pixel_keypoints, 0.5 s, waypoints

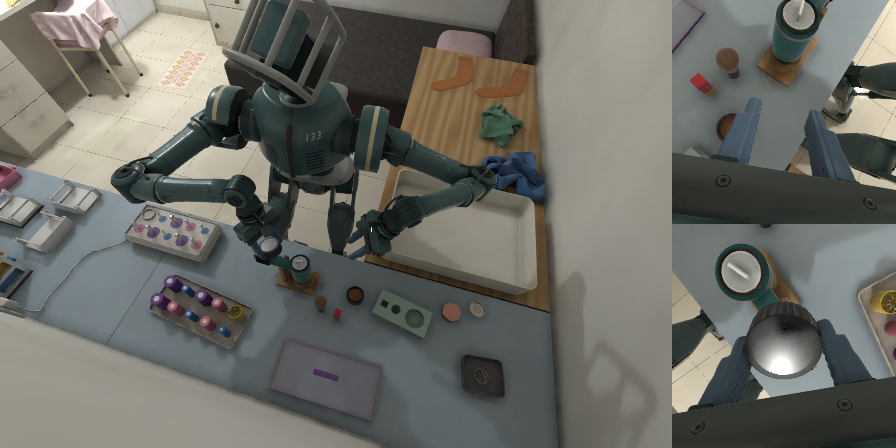R -186 63 877, 19 67 72, -63 64 -44, 57. L 45 67 869, -60 46 66, -10 -86 51, 40. Base. Camera 1005, 1 -52 -85

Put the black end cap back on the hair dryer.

R452509487464530503451557505 L550505499519519499521548499 B500500500
